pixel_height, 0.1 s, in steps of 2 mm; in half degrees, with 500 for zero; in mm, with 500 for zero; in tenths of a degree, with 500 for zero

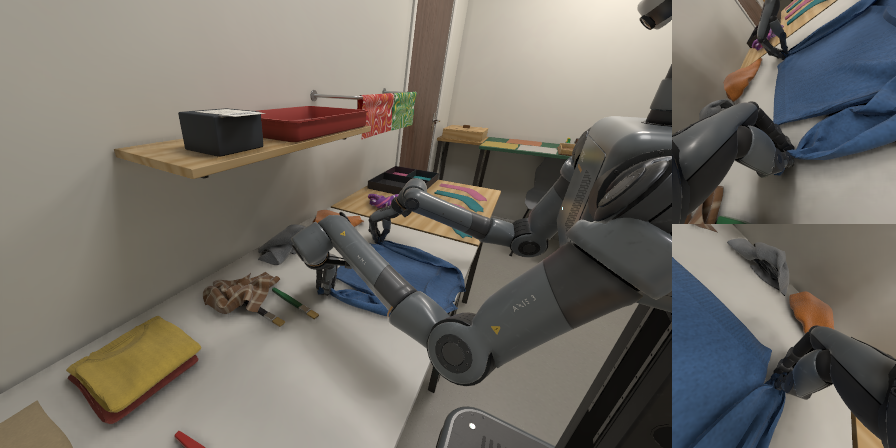R 164 518 956, 1 100 1, -91 0 41, 0, tips 15 37 124, 24 51 125, 6 50 125, -13 48 121. L -10 520 672, 1 100 0, -20 0 -98, 0, tips 16 -35 124, 24 -51 125, 6 -52 125, -13 -47 121. Base. Camera 1317, 1 43 90, 100 -2 0

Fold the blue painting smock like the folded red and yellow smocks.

R377238398500500500500t509543476i498475486m500486492r500500500 L328287397500500500500t508457476i498526486m500514492r500500500 B500500500
